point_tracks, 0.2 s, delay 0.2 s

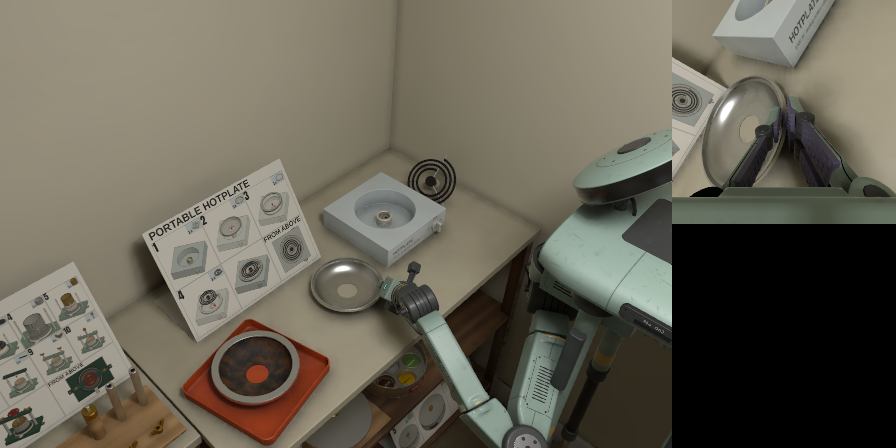R 126 161 1661, -23 -6 97, 86 46 23, 8. Camera 1256, -1 -75 -66
0: (399.1, 293.4, 1.545)
1: (379.3, 283.2, 1.658)
2: (388.4, 287.9, 1.665)

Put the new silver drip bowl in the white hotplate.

0: (403.2, 266.1, 1.522)
1: (381.9, 259.1, 1.634)
2: (388.6, 262.3, 1.639)
